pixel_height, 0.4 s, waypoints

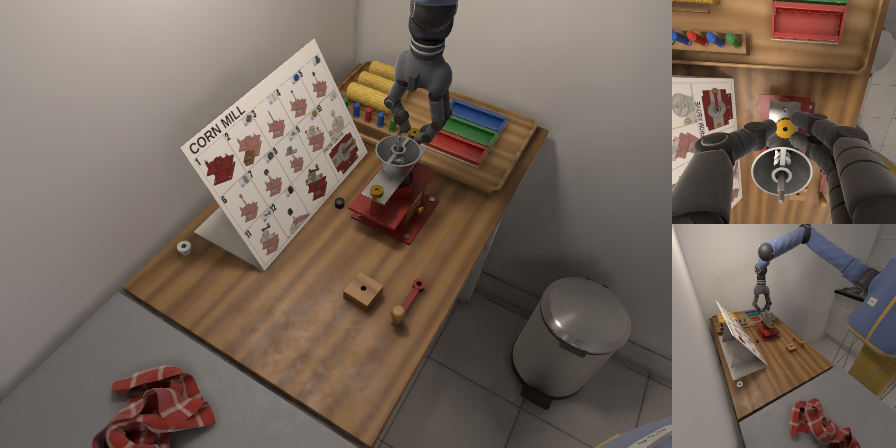R 166 693 832, 0 100 0, 84 0 -54, 17, tips 0 -21 176, 15 17 178, -15 19 178. Base. Camera 873, 0 77 64, 100 0 0

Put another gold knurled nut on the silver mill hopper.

R415128172500499500484t500506498i500495499m500495498 B500500500
